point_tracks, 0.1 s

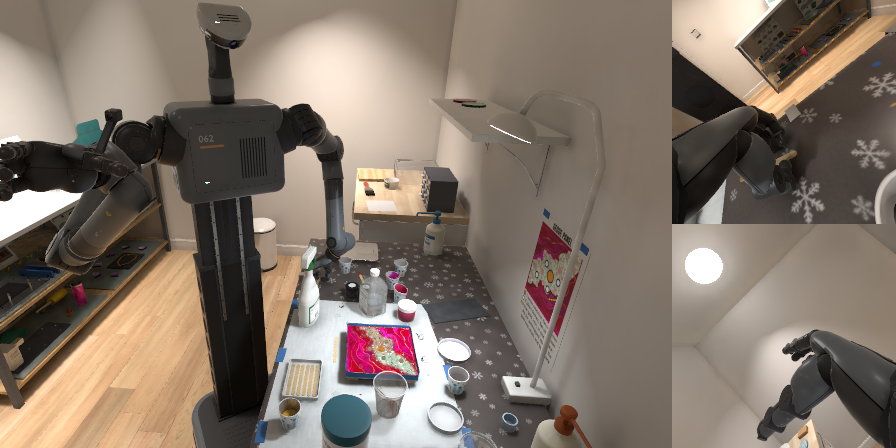R -329 -69 476, 73 24 -64, -67 4 -74, 96, tips 17 -13 122, 29 106 123, 6 107 125, -18 107 121. L -75 232 1600, -2 91 42, 100 4 -5, 10, tips 17 -28 108, 26 -65 109, 6 -44 75, -13 -40 66. Base. Camera 881, 2 -91 -42
0: (41.8, 154.2, 0.553)
1: (117.4, 169.3, 0.519)
2: (4.3, 162.5, 0.433)
3: (0.017, -0.013, 0.122)
4: (0.029, 0.106, 0.123)
5: (0.006, 0.107, 0.125)
6: (-0.018, 0.107, 0.121)
10: (316.6, 253.8, 1.550)
11: (320.3, 279.6, 1.599)
12: (313.0, 279.2, 1.601)
13: (0.017, -0.028, 0.108)
14: (0.026, -0.065, 0.109)
15: (0.006, -0.044, 0.075)
16: (-0.013, -0.040, 0.066)
base: (0.000, 0.000, 0.000)

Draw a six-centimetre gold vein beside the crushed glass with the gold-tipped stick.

0: (41.8, 154.2, 0.553)
1: (117.3, 169.3, 0.519)
2: (4.2, 162.6, 0.433)
10: (316.6, 254.5, 1.552)
11: (320.3, 280.2, 1.601)
12: (313.0, 279.8, 1.602)
16: (-0.013, -0.040, 0.067)
